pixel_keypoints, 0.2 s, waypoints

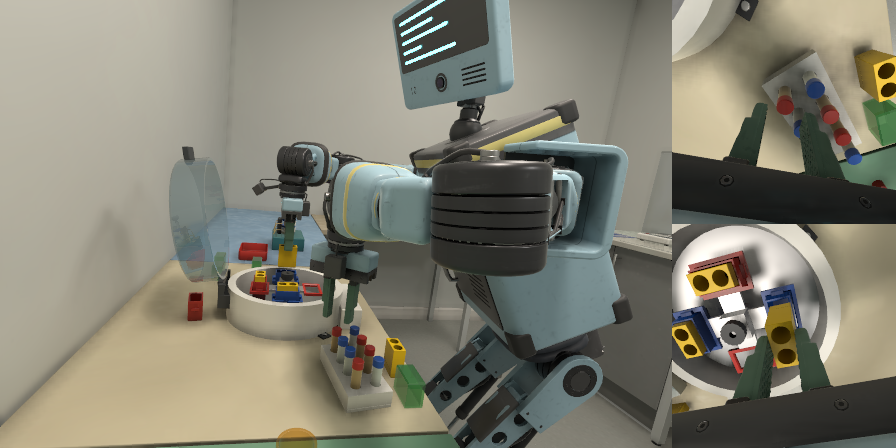R -121 52 880, -10 98 17, -17 -18 97, 22. L 4 161 631, -10 98 17, 89 17 -43, 32. Base. Camera 366, 10 -98 -17

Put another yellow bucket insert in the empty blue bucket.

R454464499451537504450532495 L508535501 B500500500
